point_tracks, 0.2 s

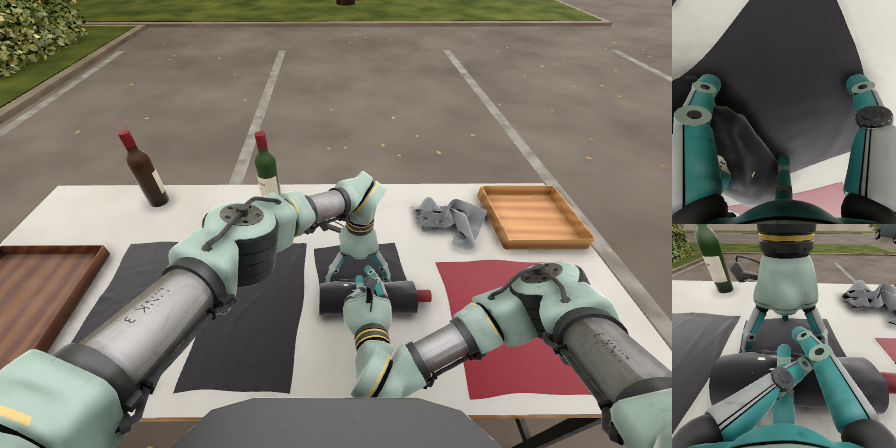R 53 113 679, -6 -54 84, 87 38 30, 32, tips 0 34 130, 13 13 155, -18 10 157. L 51 111 787, 0 71 71, -5 -71 70, 142, tips 0 82 147, 71 -41 147, -71 -41 147. Base. Head 0 45. Camera 1472, 0 -71 -71
0: (367.6, 319.7, 0.578)
1: (349.2, 271.4, 0.671)
2: (369.8, 279.5, 0.687)
3: (0.000, 0.034, 0.130)
4: (0.013, 0.013, 0.155)
5: (-0.018, 0.010, 0.157)
10: (357.9, 234.8, 0.702)
11: (352.5, 243.0, 0.845)
12: (358.8, 295.6, 0.730)
13: (0.000, 0.082, 0.147)
14: (0.071, -0.041, 0.147)
15: (-0.071, -0.041, 0.147)
base: (0.000, 0.000, 0.000)
head: (0.002, 0.784)

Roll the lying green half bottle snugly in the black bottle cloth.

0: (367.8, 322.4, 0.580)
1: (348.2, 273.5, 0.672)
2: (371.3, 282.6, 0.690)
5: (-0.032, 0.018, 0.158)
10: (358.0, 236.7, 0.698)
11: (352.6, 244.7, 0.840)
12: (359.0, 297.9, 0.726)
15: (-0.071, -0.042, 0.147)
head: (0.003, 0.784)
